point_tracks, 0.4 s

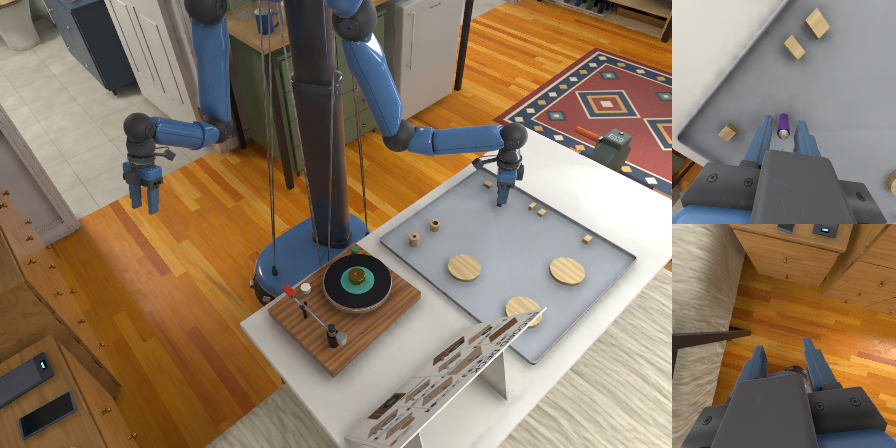R -529 -50 1340, -11 89 45, -90 -28 34, 50. L 512 -88 1488, 11 68 72, -25 72 -65, 32. Base. Camera 1109, -6 -68 -73
0: (141.1, 164.4, 1.287)
1: (153.9, 208.6, 1.328)
2: (134.5, 201.8, 1.352)
10: (506.9, 164.3, 1.402)
11: (501.0, 200.2, 1.471)
12: (501.6, 188.7, 1.505)
base: (0.000, 0.000, 0.000)

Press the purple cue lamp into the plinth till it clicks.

0: (141.2, 164.3, 1.287)
1: (153.8, 208.6, 1.328)
2: (134.5, 201.8, 1.352)
10: (506.2, 166.6, 1.408)
11: (500.4, 202.3, 1.478)
12: (501.0, 190.8, 1.511)
